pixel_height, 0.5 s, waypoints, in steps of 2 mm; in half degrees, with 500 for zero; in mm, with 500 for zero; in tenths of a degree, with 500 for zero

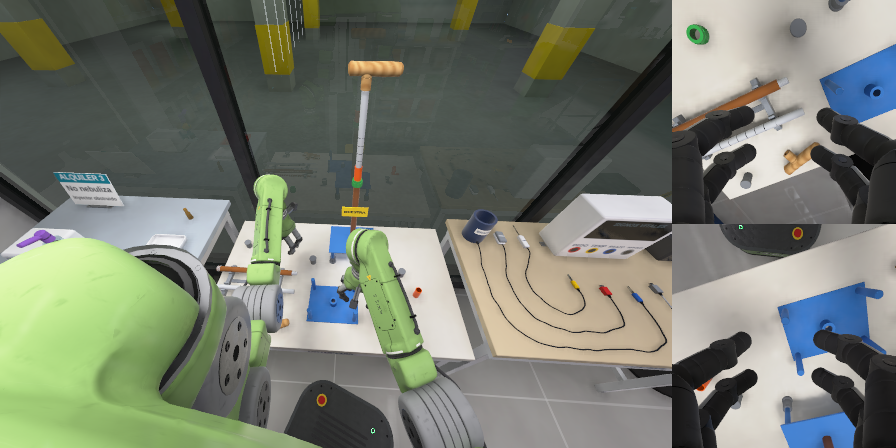R 69 652 283, 0 100 -1, -95 0 31, 50, tips 18 -34 146, 18 32 147, -18 32 147, -18 -32 147. L -180 650 475, 0 100 0, 86 0 -51, 50, tips 18 34 147, 18 -32 146, -18 -32 146, -18 32 146. Base. Camera 1601, 0 75 66, 100 0 0

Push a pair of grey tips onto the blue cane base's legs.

R355293477501497500502t500500500i500502500m500502500r500498500 L290239477500501500502t500500500i500498500m500498500r500502500
